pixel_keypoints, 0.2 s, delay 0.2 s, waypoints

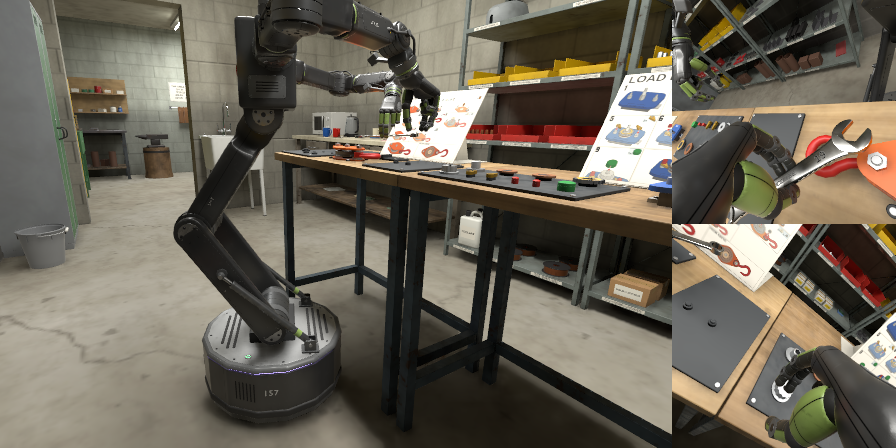R 216 -261 979, 0 96 26, 86 -13 49, 36, tips 15 21 125, 24 72 125, 6 72 125, -10 40 66, -21 39 60. L 179 -328 1340, -1 96 26, 26 -25 93, 15, tips 16 -31 124, 24 -61 126, 6 -61 125, -10 -43 56, -22 -42 51. Base. Camera 996, 1 -96 -26

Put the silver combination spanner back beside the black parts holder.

R582281500t500500500i500500500m500500500r500500500l501500500 L544313521542364515544364525t501485495i499507497m500506498r500500501l501501501 B501500500
